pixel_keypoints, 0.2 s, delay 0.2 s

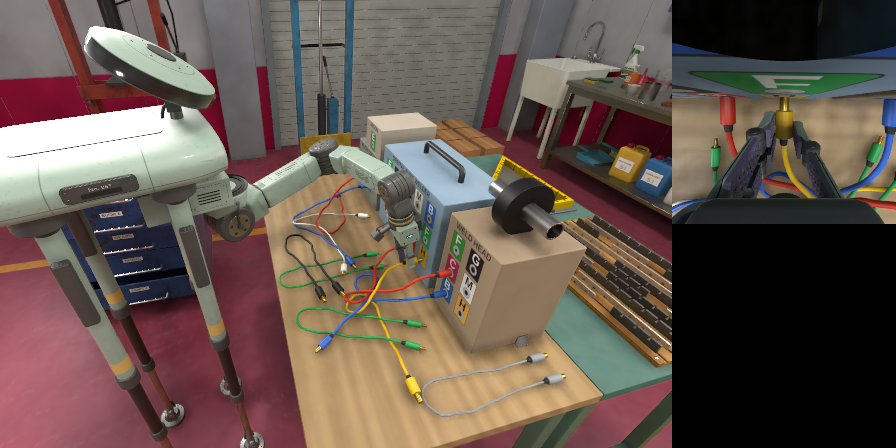R 203 99 1002, 24 76 61, 27 55 -79, 21. Base. Camera 1549, 0 -82 -57

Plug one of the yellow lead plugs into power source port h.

R573502507578545499581552515 B500500500
